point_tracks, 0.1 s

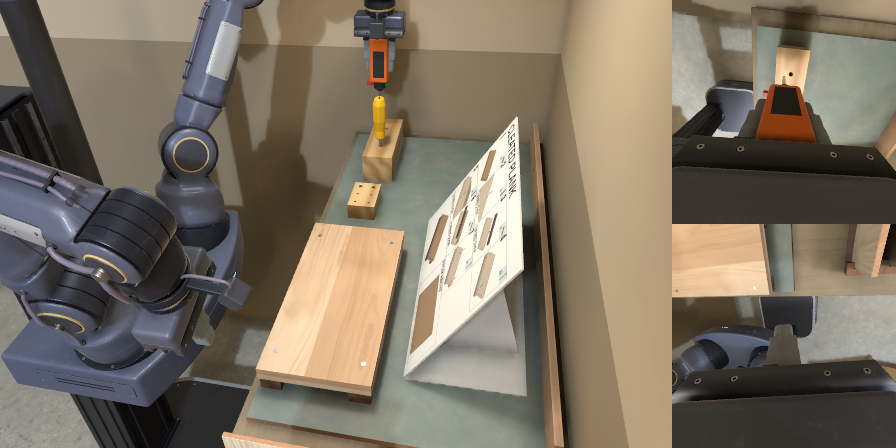R -163 136 715, 12 56 82, -20 82 -54, 0. L 103 -373 1360, 5 80 60, 97 10 -20, 42. Base. Camera 798, -6 -79 -61
0: (167.4, 287.3, 0.617)
1: (205.0, 325.9, 0.720)
2: (199.8, 340.8, 0.710)
10: (378.8, 12.2, 1.288)
11: (391.9, 64.7, 1.354)
12: (365.9, 63.6, 1.367)
base: (0.000, 0.000, 0.000)

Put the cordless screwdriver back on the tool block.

0: (167.0, 287.3, 0.617)
1: (204.8, 325.4, 0.721)
2: (199.2, 341.3, 0.709)
10: (384.0, 12.1, 1.290)
11: (395.1, 64.3, 1.357)
12: (373.2, 63.5, 1.368)
